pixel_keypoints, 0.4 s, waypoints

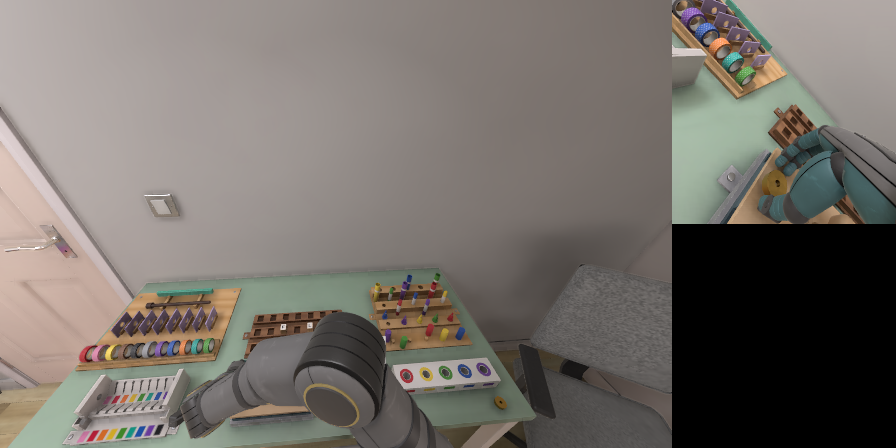R -246 419 576, -1 84 54, -8 -54 84, 34, tips 12 16 104, 18 63 106, 3 62 105. Base. Camera 724, 0 -85 -53

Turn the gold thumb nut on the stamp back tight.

R392708495413751518394736475t500500500i500500500m500500500 B500500500
